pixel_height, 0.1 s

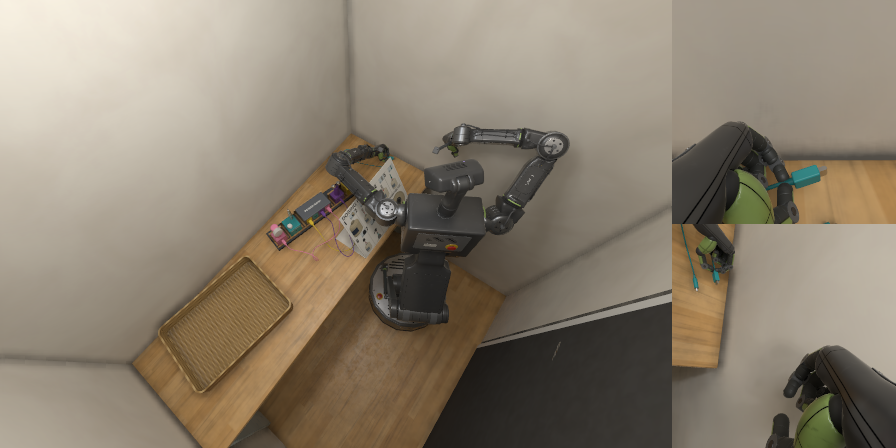R 452 1110 909, 38 93 -4, -27 15 95, 9, tips 17 30 106, 18 64 108, 6 44 74, -10 40 66, -22 39 60. L 205 1404 1127, 56 82 -12, -33 8 -94, 0, tips 18 -37 106, 19 -51 108, 6 -45 63, -10 -43 56, -22 -42 51. Base. Camera 1449, -6 89 45, 100 7 0

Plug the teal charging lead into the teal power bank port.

R451151339500500500501i500500500m500500500r500500500l500500500 L387152089507499492500t502485491i503513491m500500500r500500500l500500500 B500500500
